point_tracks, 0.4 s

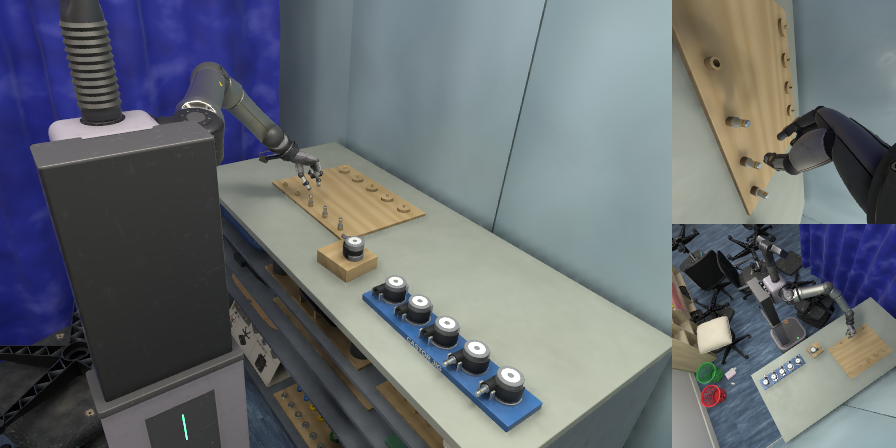R -69 -120 1514, 32 94 12, 72 -32 61, 13, tips 13 21 105, 13 58 106, 6 36 62, -9 34 56. Base. Camera 763, 4 -86 -51
0: (299.6, 146.3, 1.500)
1: (308.4, 185.3, 1.504)
2: (316.6, 182.3, 1.525)
3: (0.013, 0.021, 0.105)
4: (0.013, 0.058, 0.106)
5: (0.006, 0.036, 0.062)
6: (-0.009, 0.034, 0.056)
base: (0.000, 0.000, 0.000)

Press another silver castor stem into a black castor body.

0: (293.7, 151.9, 1.538)
1: (305.5, 188.9, 1.539)
2: (312.9, 185.6, 1.560)
4: (0.013, 0.057, 0.106)
6: (-0.008, 0.034, 0.055)
